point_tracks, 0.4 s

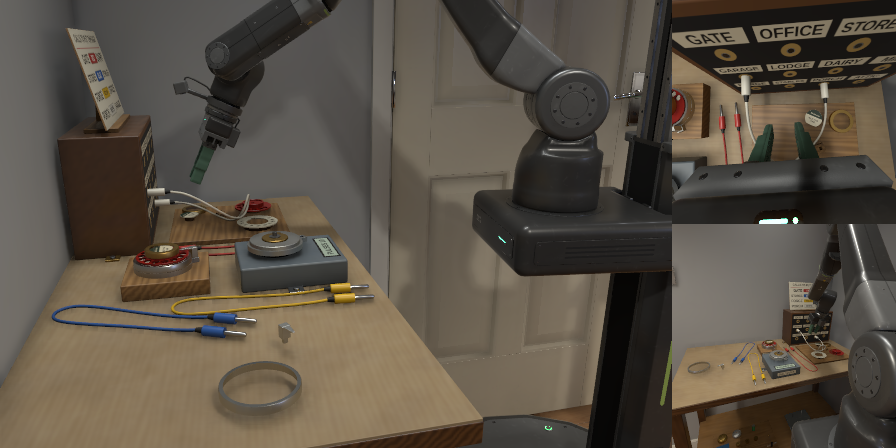R -271 -96 1134, -41 90 16, -26 -29 92, 30. Base. Camera 363, -1 -95 -30
0: (218.9, 116.8, 1.114)
1: (196.4, 176.6, 1.111)
2: (195.4, 171.4, 1.157)
base: (0.000, 0.000, 0.000)

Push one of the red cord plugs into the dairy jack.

0: (227.3, 134.9, 1.037)
1: (203.8, 199.5, 1.032)
2: (201.4, 192.9, 1.077)
